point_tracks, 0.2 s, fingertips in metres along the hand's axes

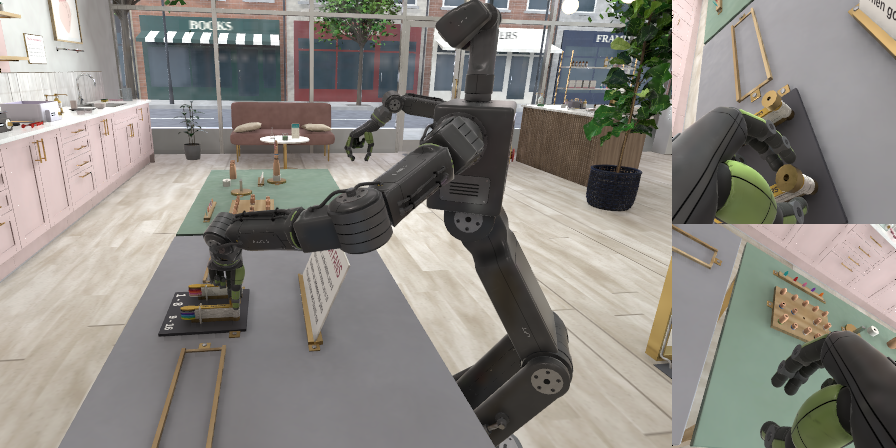R 85 -239 1633, -2 95 33, -98 -8 16, 33, tips 15 23 124, 24 70 126, 6 71 125, -10 40 66, -22 39 60. L -230 170 1039, -2 95 31, 25 31 -92, 32, tips 15 -23 124, 23 -70 125, 6 -71 125, -10 -40 65, -22 -39 60. Base. Camera 561, 2 -95 -32
0: (360.1, 122.2, 1.594)
1: (366.0, 156.6, 1.629)
2: (351.4, 155.8, 1.637)
3 thumb: (0.015, 0.023, 0.124)
4 index: (0.024, 0.070, 0.126)
5 middle: (0.006, 0.071, 0.125)
6 ring: (-0.010, 0.040, 0.066)
7 little: (-0.022, 0.039, 0.060)
10: (231.6, 248.5, 1.002)
11: (235.0, 303.0, 1.015)
12: (233.8, 292.5, 1.063)
13 thumb: (0.015, -0.023, 0.124)
14 index: (0.023, -0.070, 0.125)
15 middle: (0.006, -0.071, 0.125)
16 ring: (-0.010, -0.040, 0.065)
17 little: (-0.022, -0.039, 0.060)
base: (0.000, 0.000, 0.000)

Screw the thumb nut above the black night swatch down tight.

0: (359.8, 122.3, 1.595)
1: (365.7, 156.8, 1.630)
2: (351.1, 156.0, 1.638)
3 thumb: (0.014, 0.022, 0.124)
5 middle: (0.006, 0.070, 0.125)
7 little: (-0.021, 0.039, 0.060)
10: (231.5, 248.6, 1.003)
11: (238.9, 302.2, 1.020)
12: (230.2, 293.0, 1.061)
16 ring: (-0.010, -0.040, 0.066)
17 little: (-0.021, -0.039, 0.059)
